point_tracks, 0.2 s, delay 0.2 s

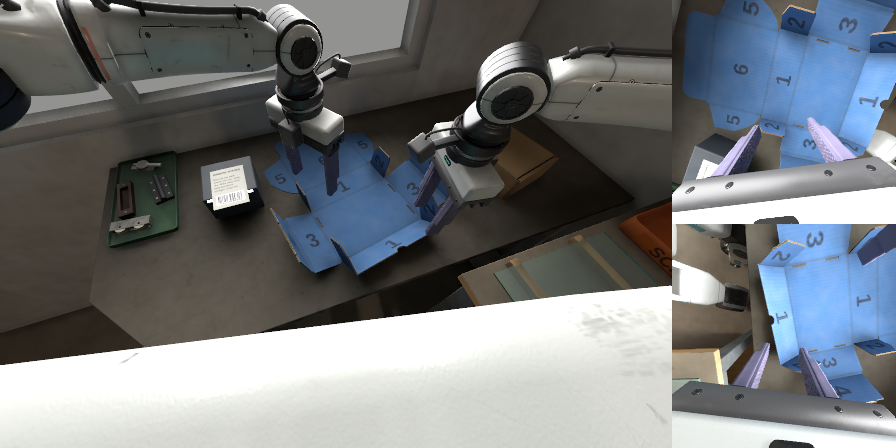R 178 -18 489, -2 50 87, -19 -85 49, 54. L -47 -99 538, 3 50 87, 79 52 -33, 87. Base. Head -7 59. Camera 1266, 0 -52 -85
0: (452.9, 172.3, 0.385)
1: (433.6, 230.4, 0.471)
2: (419.7, 198.5, 0.507)
10: (305.7, 131.0, 0.434)
11: (332.7, 188.5, 0.521)
12: (294.6, 165.7, 0.556)
base: (0.000, 0.000, 0.000)
head: (-0.116, 1.025)

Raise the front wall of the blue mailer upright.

0: (440.3, 190.3, 0.405)
1: (428.4, 239.9, 0.495)
2: (405.4, 211.7, 0.525)
10: (297.7, 149.7, 0.485)
11: (317.2, 204.0, 0.566)
12: (296.4, 173.2, 0.613)
